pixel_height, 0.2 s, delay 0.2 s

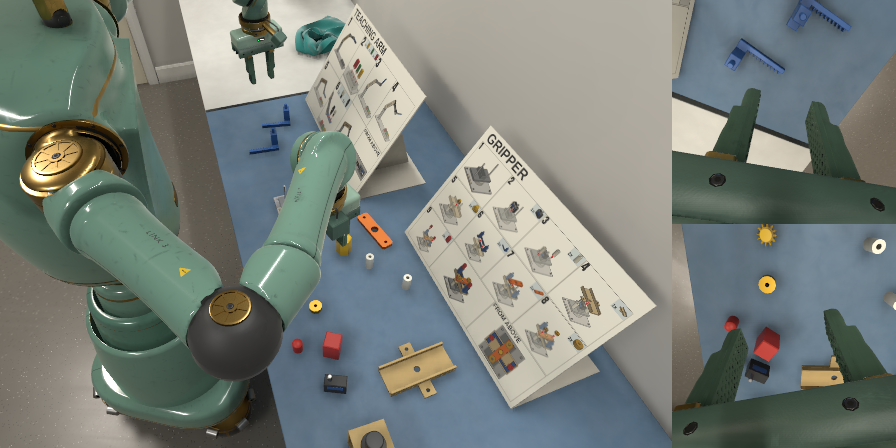R -18 665 498, -1 100 0, 81 0 59, 62. L -181 667 1026, -1 100 1, -86 0 -51, 38. Base. Camera 847, 0 77 64, 100 0 0

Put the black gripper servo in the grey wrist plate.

R333314127499561500500 L266102126500534499500 B500500500
